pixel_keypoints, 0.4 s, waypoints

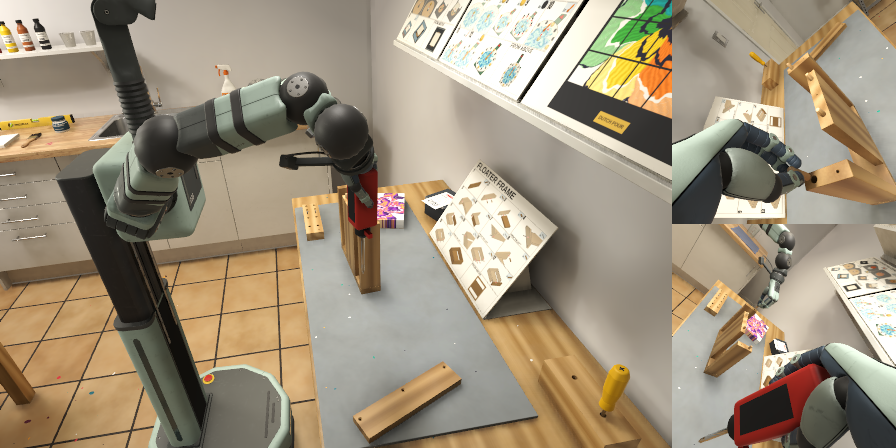R 35 -49 728, 9 76 64, 25 -64 73, 25, tips -16 18 97, 20 50 103, 8 61 105, -10 61 102. L 44 -154 1266, 6 85 52, -61 -38 69, 0, tips 13 -34 104, 20 -48 105, 5 -47 105, -8 -34 52. Base. Camera 816, -7 -85 -53

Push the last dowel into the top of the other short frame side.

R514364499517463507520449492t526546481i497479489m498485495r502492498 L512370503512426500515428505t500499500i500501500m500501500r500500501
